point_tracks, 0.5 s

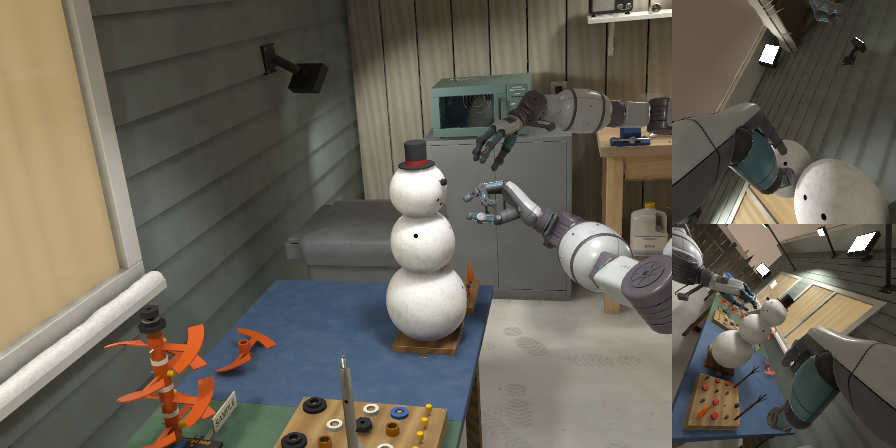R 479 -196 2195, -44 89 12, -60 -20 -77, 78, tips 21 9 153, 30 107 154, 6 107 154. L 354 -45 1824, -98 17 10, 13 95 -28, 13, tips 21 -34 153, 23 -82 155, 9 -54 93. Base. Camera 914, -10 -94 -32
0: (505.9, 125.6, 2.181)
1: (494.5, 164.4, 2.233)
2: (480.8, 156.0, 2.157)
3: (0.021, 0.009, 0.153)
4: (0.030, 0.107, 0.154)
5: (0.006, 0.107, 0.154)
10: (517.5, 197.8, 1.813)
11: (472.3, 211.7, 1.819)
12: (469.9, 199.6, 1.829)
13: (0.021, -0.034, 0.153)
14: (0.023, -0.082, 0.155)
15: (0.009, -0.054, 0.093)
base: (0.000, 0.000, 0.000)

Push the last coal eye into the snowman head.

0: (506.2, 125.6, 2.180)
1: (494.8, 164.4, 2.232)
2: (481.2, 156.0, 2.156)
3: (0.021, 0.008, 0.153)
5: (0.006, 0.106, 0.154)
10: (516.3, 196.6, 1.901)
11: (480.4, 224.2, 1.923)
12: (474.3, 213.8, 1.932)
15: (0.009, -0.055, 0.092)
